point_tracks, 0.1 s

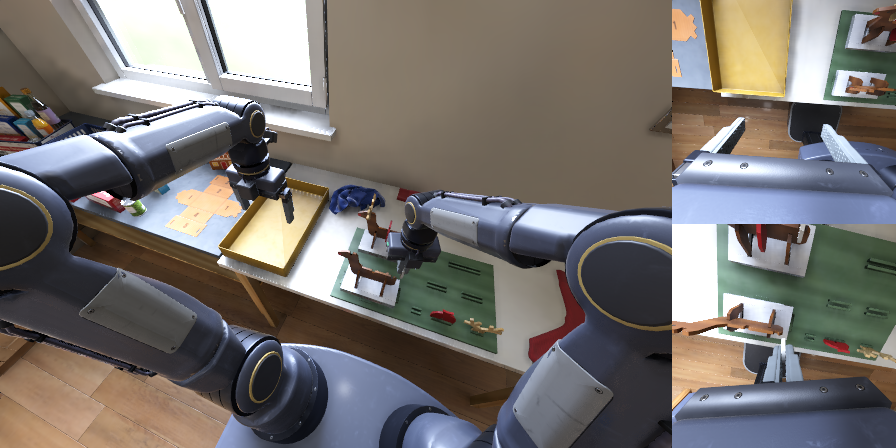R 174 115 640, -1 64 77, 100 6 -4, 5. L -163 -32 586, 0 64 77, 94 27 -22, 110. Base. Camera 747, 0 -64 -77
0: (413.7, 240.4, 0.547)
1: (397.2, 267.1, 0.640)
2: (406.9, 267.7, 0.639)
10: (253.2, 168.9, 0.493)
11: (290.7, 217.0, 0.571)
12: (242.8, 202.8, 0.600)
base: (0.000, 0.000, 0.000)

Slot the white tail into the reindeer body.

0: (410.5, 236.3, 0.545)
1: (395.3, 263.2, 0.639)
2: (403.3, 264.8, 0.636)
10: (253.3, 169.0, 0.493)
11: (290.8, 217.0, 0.571)
12: (242.8, 202.8, 0.600)
